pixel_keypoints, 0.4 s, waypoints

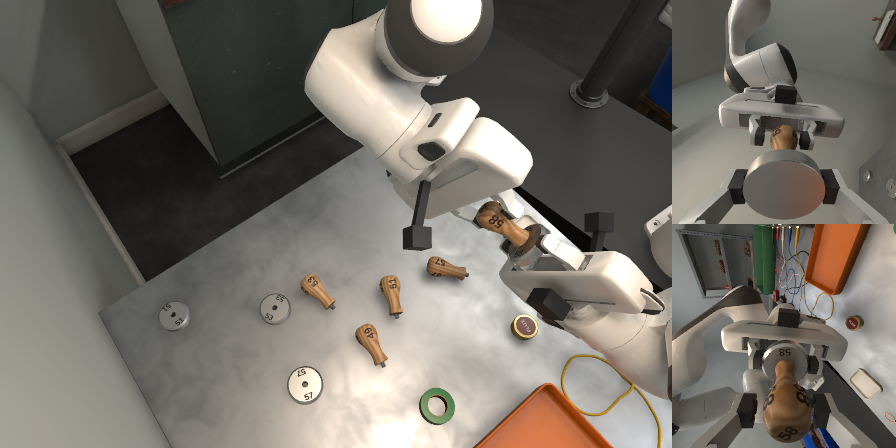R 193 -13 589, 77 62 15, -33 18 93, 45. L 240 28 600, -76 -63 -15, -27 10 96, 57. Camera 796, 0 -48 -88

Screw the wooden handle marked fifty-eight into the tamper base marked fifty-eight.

R585388500677454534637511467 L755619501690510483692557517
